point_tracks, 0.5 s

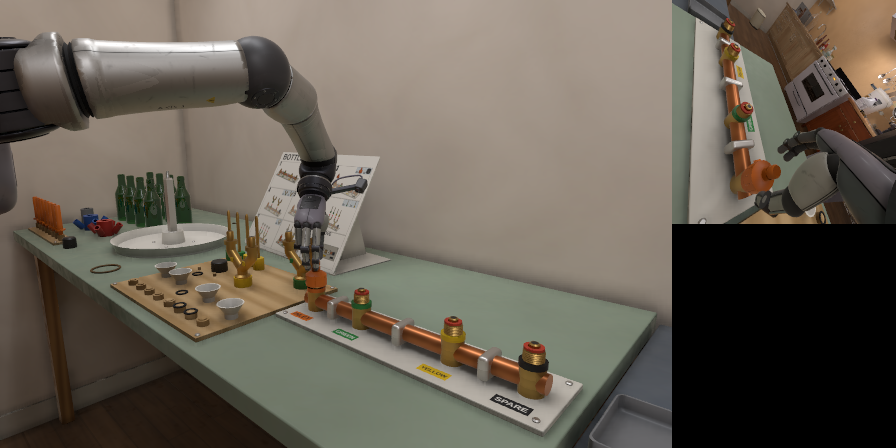R -37 63 808, 0 98 19, -18 19 -97, 51, tips 12 8 104, 20 71 105, 5 71 105, -8 34 55. Base. Camera 318, -1 -98 -20
0: (313.7, 191.3, 0.785)
1: (318.8, 252.9, 0.842)
2: (310.1, 263.3, 0.774)
3: (0.012, 0.008, 0.104)
4: (0.020, 0.071, 0.105)
5: (0.005, 0.071, 0.105)
6: (-0.008, 0.034, 0.055)
base: (0.000, 0.000, 0.000)

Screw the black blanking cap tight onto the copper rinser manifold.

0: (313.3, 182.9, 0.781)
1: (299.6, 247.7, 0.823)
2: (332.0, 252.5, 0.785)
3: (0.012, 0.007, 0.104)
